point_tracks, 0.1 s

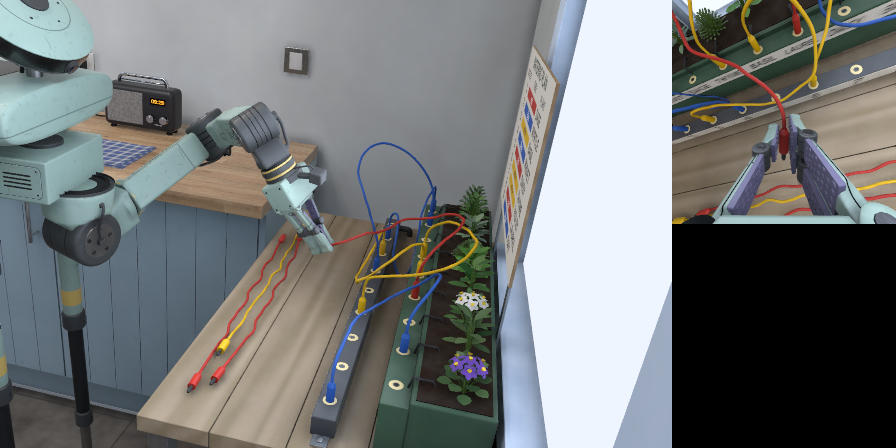R -26 33 1172, 47 82 33, -46 55 -70, 11. Base. Camera 628, 10 -91 -40
0: (289.4, 186.8, 1.133)
1: (325.3, 235.9, 1.183)
2: (317.3, 245.4, 1.161)
base: (0.000, 0.000, 0.000)

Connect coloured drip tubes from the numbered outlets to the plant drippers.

0: (278.3, 206.9, 1.077)
1: (324.1, 254.9, 1.113)
2: (319.8, 261.6, 1.098)
